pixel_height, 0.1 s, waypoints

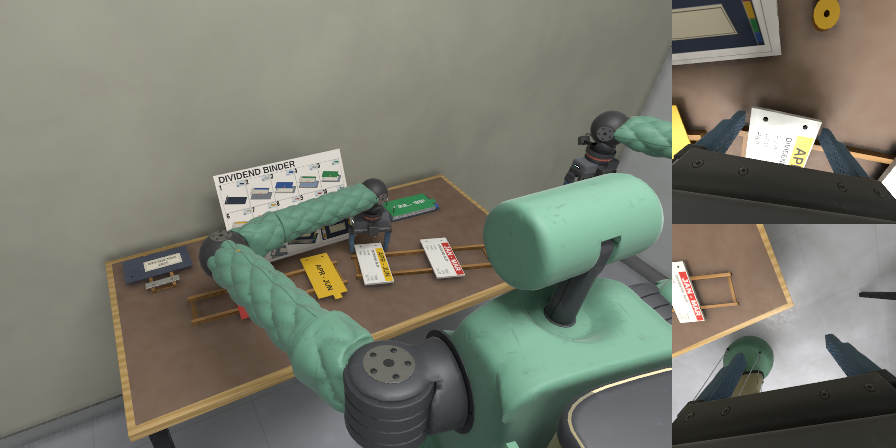R 698 708 1050, 0 100 0, 96 0 28, 110. L 127 969 1130, 0 100 0, 99 0 14, 102. Base. Camera 996, 1 61 79, 100 -2 0

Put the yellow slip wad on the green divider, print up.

R580196288500500500500 L368245027500499500483 B500499500
